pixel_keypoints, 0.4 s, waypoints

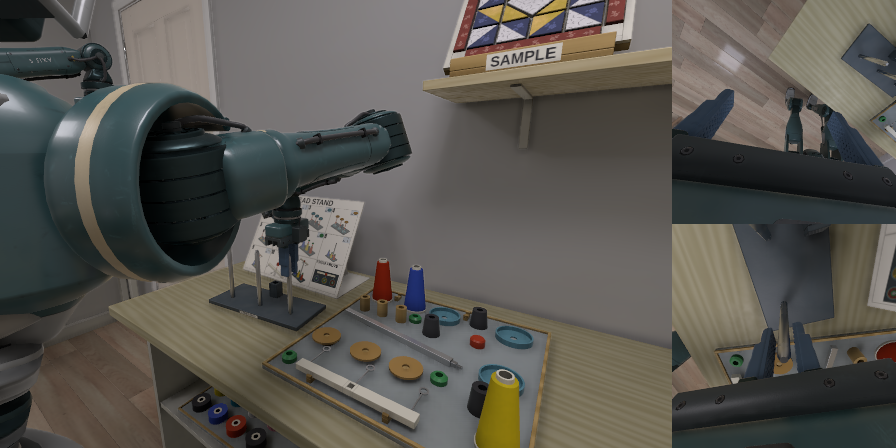R -115 111 798, 0 97 23, 51 -19 84, 22. L -581 -194 828, 1 98 22, 98 3 -19, 110. Base. Camera 1217, -1 -98 -22

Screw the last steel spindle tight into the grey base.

R451495500454570498451562502 L265311500
